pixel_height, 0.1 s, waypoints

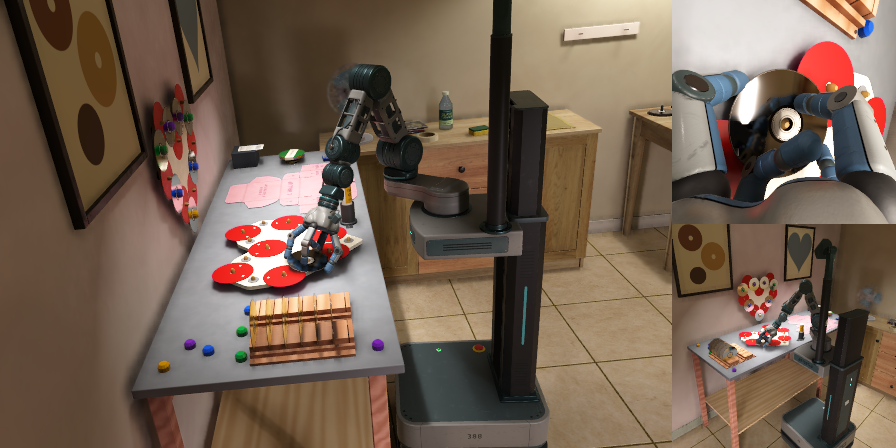R -145 763 1447, -39 80 -45, -87 -17 45, 113, tips 0 -62 158, 29 0 158, 0 69 159, 24 0 98. Base. Camera 793, -4 41 91, 100 9 0

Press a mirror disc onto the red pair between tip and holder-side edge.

R308260028500500500485t500505500i500500500m500492501r500500500 B500500500
